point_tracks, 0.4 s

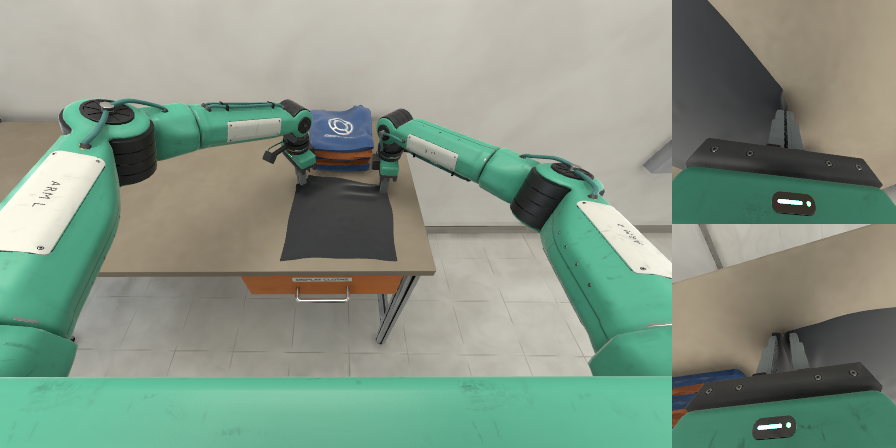R 147 -118 843, 0 60 80, -5 80 -60, 18. L -105 -136 828, 0 58 81, -59 -66 47, 2. Base. Head 0 52. Camera 1407, 0 -61 -79
0: (388.3, 154.2, 0.748)
1: (381.8, 180.9, 0.855)
2: (382.5, 189.6, 0.832)
10: (296.4, 146.9, 0.731)
11: (298.9, 176.6, 0.833)
12: (302.7, 180.8, 0.823)
base: (0.000, 0.000, 0.000)
head: (-0.001, 0.907)

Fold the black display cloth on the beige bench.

0: (388.1, 155.8, 0.750)
1: (381.7, 183.0, 0.855)
2: (382.2, 190.3, 0.836)
10: (296.5, 146.9, 0.731)
11: (299.2, 176.8, 0.834)
12: (302.6, 180.6, 0.824)
